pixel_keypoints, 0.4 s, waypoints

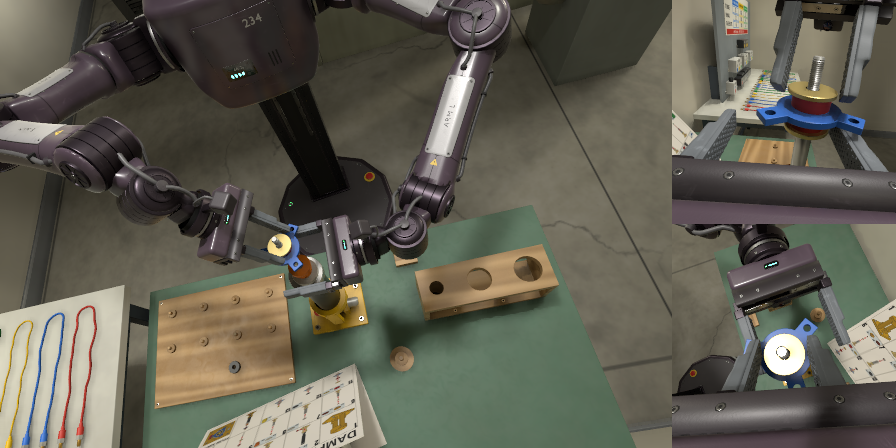R -95 33 638, 73 33 60, -10 92 -38, 45. L -82 70 673, -96 25 15, -16 -89 43, 95. Base. Camera 1745, -21 -40 -89

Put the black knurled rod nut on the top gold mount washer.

R371490502442496504435560498 L518534500 B500500500
